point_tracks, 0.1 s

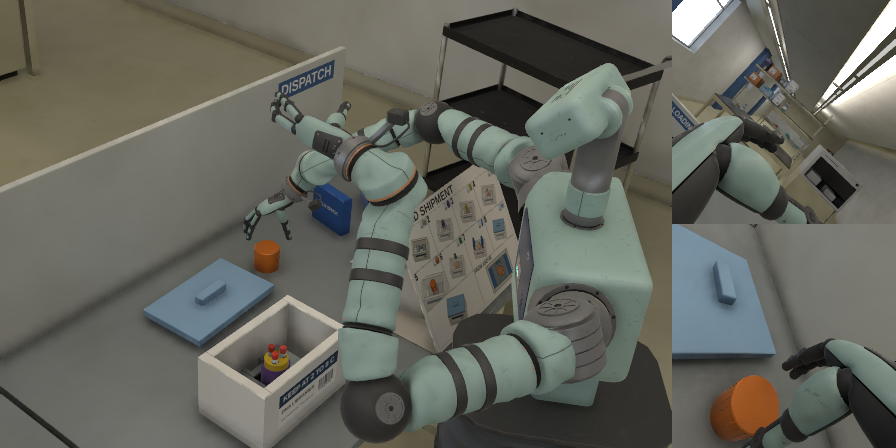R -155 26 1974, -8 84 54, -99 -3 -10, 79, tips 13 -7 104, 18 85 105, 4 85 106. L -34 -176 1248, -9 -61 79, 98 8 18, 81, tips 13 10 103, 18 -89 104, 3 -89 105. Base. Camera 2036, 7 -84 -54
0: (269.7, 189.6, 1.910)
1: (289.1, 234.9, 1.980)
2: (246.2, 233.8, 1.969)
3: (0.013, -0.007, 0.104)
4: (0.018, 0.085, 0.105)
5: (0.004, 0.085, 0.106)
10: (318.2, 146.9, 1.153)
11: (345.4, 106.0, 1.257)
12: (277.5, 98.7, 1.238)
13: (0.013, 0.010, 0.103)
14: (0.018, -0.089, 0.104)
15: (0.003, -0.089, 0.105)
base: (0.000, 0.000, 0.000)

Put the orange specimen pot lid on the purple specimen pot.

0: (269.4, 192.1, 1.912)
1: (287.5, 237.3, 1.982)
2: (247.2, 236.2, 1.972)
3: (0.013, -0.002, 0.104)
4: (0.018, 0.079, 0.105)
5: (0.004, 0.081, 0.106)
10: (318.3, 146.8, 1.153)
11: (345.5, 105.8, 1.257)
12: (277.6, 98.5, 1.239)
